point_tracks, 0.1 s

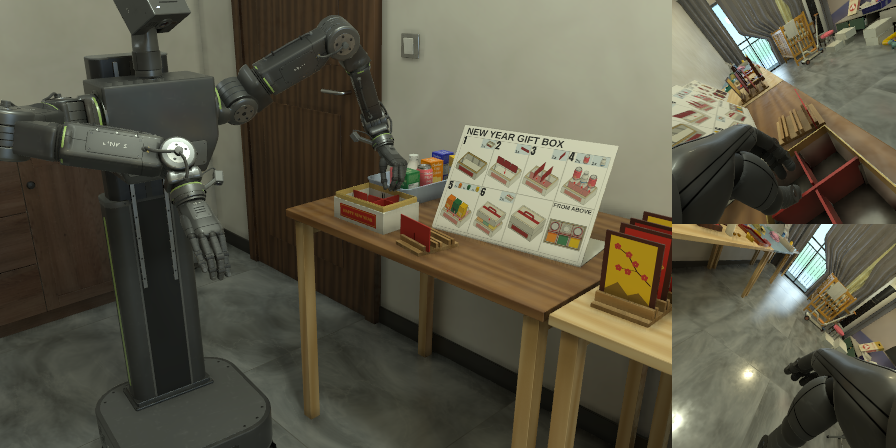R -224 71 1146, 2 94 35, 57 28 -77, 81, tips 13 -10 103, 18 89 104, 3 90 105, -11 90 102, -24 88 86. L 150 -106 1773, -8 98 19, -64 -20 74, 14, tips 13 -26 104, 20 -53 105, 5 -53 105, -8 -34 56, -18 -33 50. Base. Camera 1386, -2 -94 -35
0: (206.0, 199.6, 1.104)
1: (200.8, 253.4, 1.185)
2: (224.0, 271.3, 1.107)
3: (0.013, -0.010, 0.103)
4: (0.018, 0.089, 0.104)
5: (0.003, 0.090, 0.105)
6: (-0.011, 0.090, 0.102)
7: (-0.024, 0.088, 0.086)
10: (392.2, 143.0, 1.750)
11: (384.0, 184.7, 1.786)
12: (392.5, 186.5, 1.760)
13: (0.013, -0.026, 0.104)
14: (0.020, -0.053, 0.105)
15: (0.005, -0.053, 0.105)
16: (-0.008, -0.034, 0.056)
17: (-0.018, -0.033, 0.050)
base: (0.000, 0.000, 0.000)

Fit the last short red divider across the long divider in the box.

0: (205.9, 199.6, 1.104)
1: (200.7, 253.4, 1.185)
2: (223.9, 271.3, 1.107)
10: (393.0, 132.3, 1.720)
11: (385.1, 175.4, 1.751)
12: (395.5, 176.7, 1.730)
17: (-0.018, -0.033, 0.049)
